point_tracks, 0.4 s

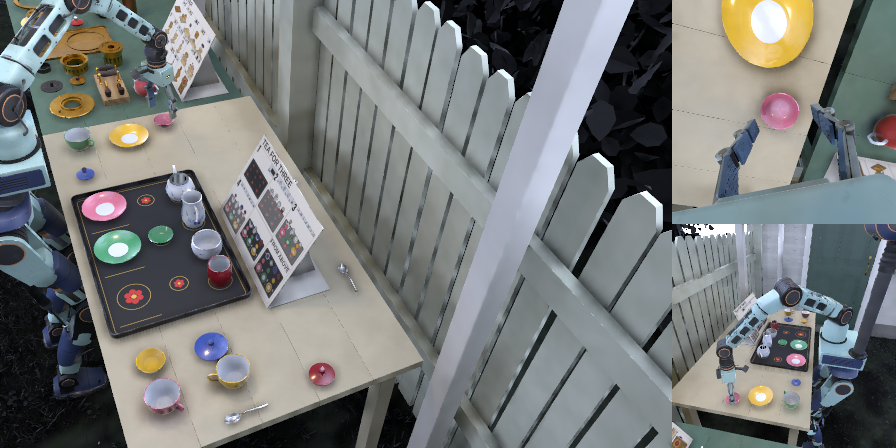R -617 -410 2296, -9 70 71, -81 -47 36, 92. Base. Camera 1443, 9 -71 -70
0: (157.8, 78.5, 2.211)
1: (172.5, 113.9, 2.276)
2: (150.1, 101.1, 2.316)
base: (0.000, 0.000, 0.000)

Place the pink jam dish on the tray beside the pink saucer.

0: (158.7, 81.8, 2.215)
1: (172.5, 116.6, 2.281)
2: (152.2, 105.0, 2.318)
